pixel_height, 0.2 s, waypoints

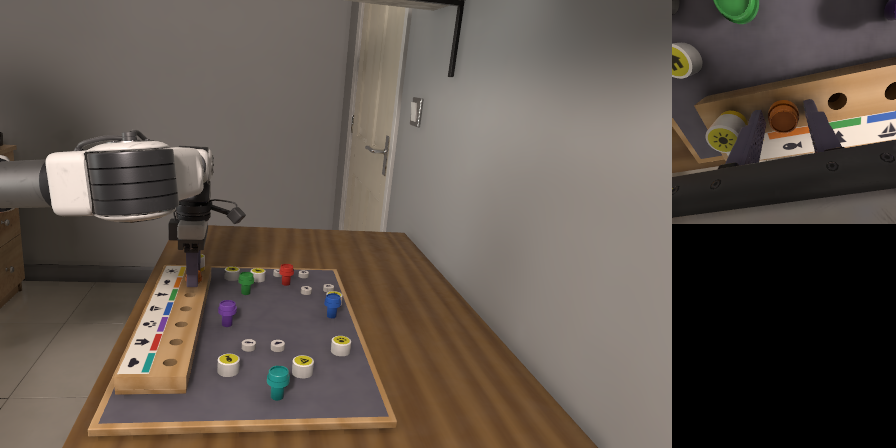R -249 403 938, 1 100 0, 17 0 -99, 44. Base. Camera 459, 2 28 96, 100 -9 0

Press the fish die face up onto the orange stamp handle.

R194268071500500500491 B500500500
